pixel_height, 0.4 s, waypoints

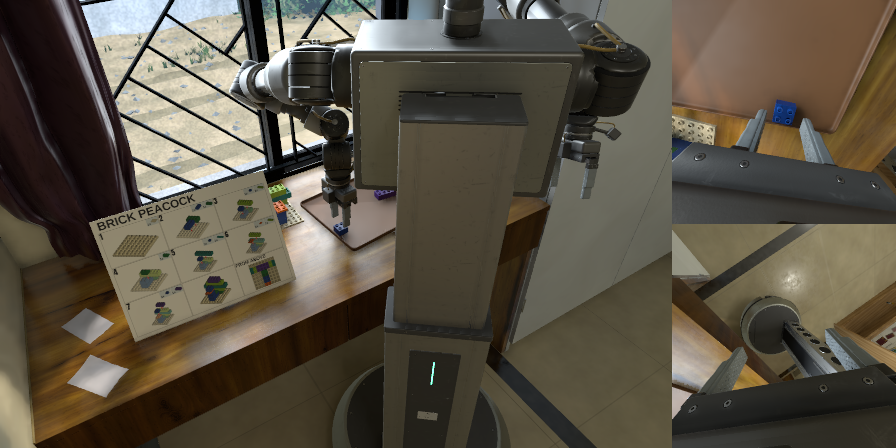R 538 707 990, -6 94 -35, 23 -32 -92, 110. L -31 869 1113, 0 100 0, 57 0 -82, 47. Base. Camera 924, -3 63 78, 100 5 0

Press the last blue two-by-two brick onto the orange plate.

R568187216 L340225023500499500500 B500500500
